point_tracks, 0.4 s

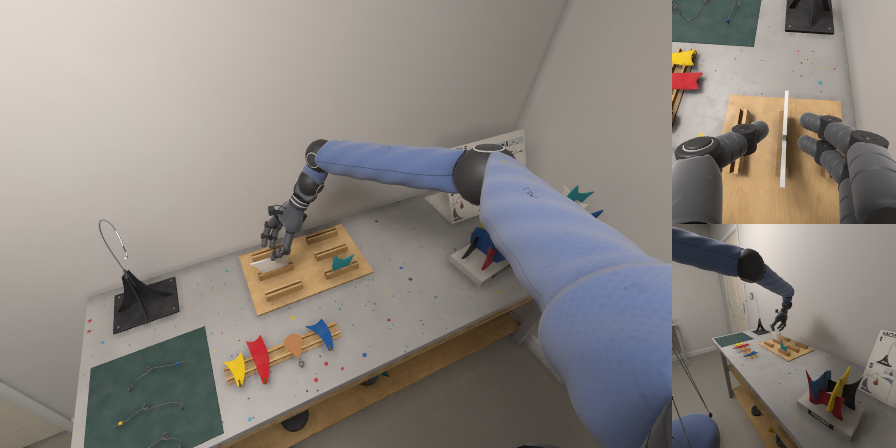R -207 79 1056, -51 77 39, -42 -62 67, 36, tips 0 -30 176, 15 28 178, -15 28 178. Base. Head -15 43. Camera 922, 0 -73 -69
0: (287.8, 218.9, 1.009)
1: (273.5, 253.4, 1.037)
2: (268.6, 241.8, 1.074)
3: (0.000, -0.030, 0.176)
4: (0.015, 0.028, 0.178)
5: (-0.015, 0.028, 0.178)
base: (0.000, 0.000, 0.000)
head: (-0.261, 0.751)

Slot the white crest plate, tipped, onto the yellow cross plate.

0: (288.4, 220.1, 1.012)
1: (273.8, 254.2, 1.041)
2: (269.0, 242.9, 1.077)
3: (0.000, -0.028, 0.176)
4: (0.015, 0.026, 0.178)
5: (-0.015, 0.026, 0.178)
